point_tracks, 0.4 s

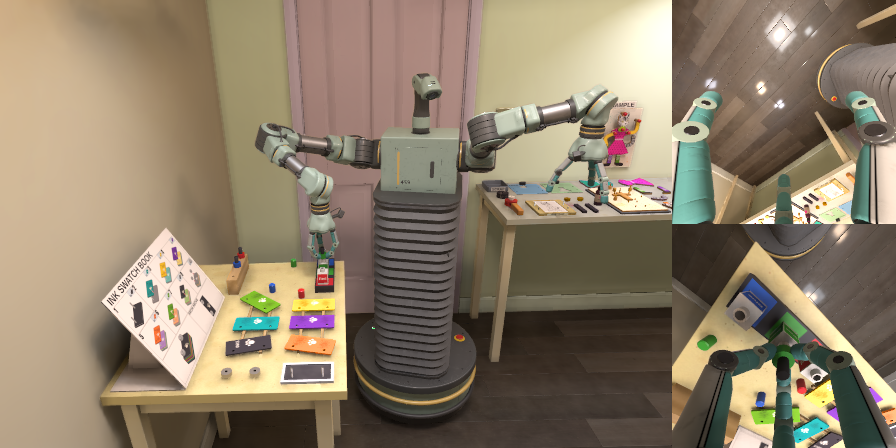R -44 98 1514, 4 92 40, 23 38 -90, 19, tips 0 -18 146, 15 9 146, -15 8 146. L 690 -97 1282, 4 92 40, -97 -7 25, 142, tips 0 82 147, 71 -41 147, -71 -41 147. Base. Camera 777, -4 -92 -39
0: (319.8, 219.2, 1.466)
1: (320.6, 249.9, 1.531)
2: (322.9, 255.0, 1.497)
3: (0.000, -0.018, 0.146)
4: (0.015, 0.009, 0.146)
5: (-0.015, 0.008, 0.146)
10: (588.1, 146.4, 1.234)
11: (549.1, 187.1, 1.302)
12: (612.5, 189.8, 1.262)
13: (0.000, 0.082, 0.147)
14: (0.071, -0.041, 0.147)
15: (-0.071, -0.041, 0.147)
base: (0.000, 0.000, 0.000)

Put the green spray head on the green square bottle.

0: (320.2, 223.2, 1.473)
1: (321.8, 254.6, 1.531)
2: (322.4, 257.8, 1.509)
3: (0.000, 0.001, 0.136)
4: (-0.009, -0.005, 0.130)
5: (0.008, -0.006, 0.130)
10: (588.2, 146.4, 1.234)
11: (549.3, 187.0, 1.302)
12: (612.7, 189.7, 1.262)
